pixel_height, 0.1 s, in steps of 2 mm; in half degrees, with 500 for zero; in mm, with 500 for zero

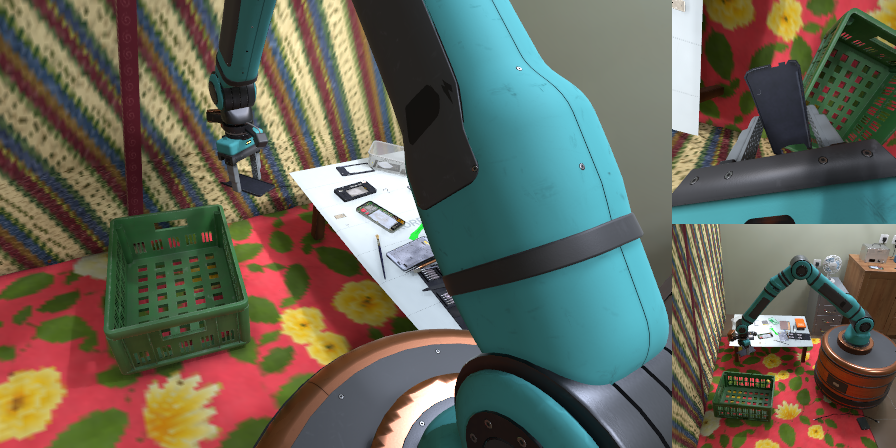R -169 550 838, 10 99 -5, -53 1 -85, 62. Camera 903, 6 62 78, 100 -10 0

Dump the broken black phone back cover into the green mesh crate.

R215188174502500505490
